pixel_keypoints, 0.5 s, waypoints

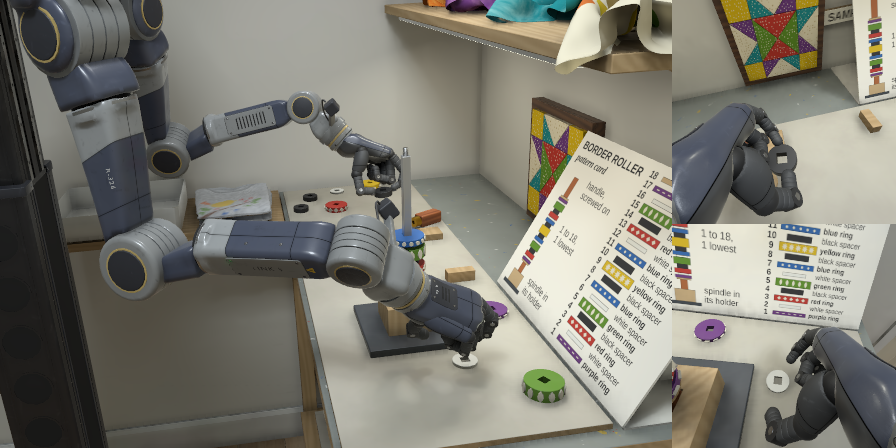R 160 156 947, 10 65 75, 99 0 -13, 39, tips 15 10 115, 15 83 116, 6 44 74, -10 40 66, -21 39 60. L 96 -57 1348, 22 97 -11, -96 19 -21, 19, tips 17 -23 107, 17 -69 108, 7 -45 63, -10 -42 56, -22 -42 51. Base. Camera 544, -5 -93 -35

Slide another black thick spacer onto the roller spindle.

R620604498596678498640680497t500500500i500500500m500500499r500500500l500500500 L534321352547422352559418351t500496498i501507498m500500500r500500500l501500500 B500500500
